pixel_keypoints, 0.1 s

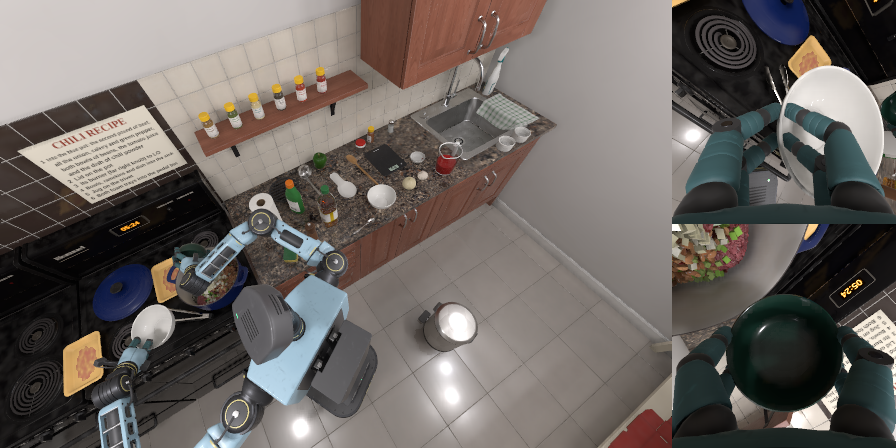R -577 125 1081, -47 -34 82, -83 -14 -53, 104, tips 20 -59 131, 19 61 131, -19 57 132, -19 -55 132. L -672 422 939, -30 -13 94, 31 -95 -3, 0, tips 19 6 130, 19 -8 130, -19 -10 130, -19 4 130. Base. Camera 1186, -7 -53 -85

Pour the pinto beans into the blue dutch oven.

R354552499372545500344534524t499533501i500447497m500450496r500548496 L294711499309674499307682499t500477485i499538468m499531479r499472481 B500500500
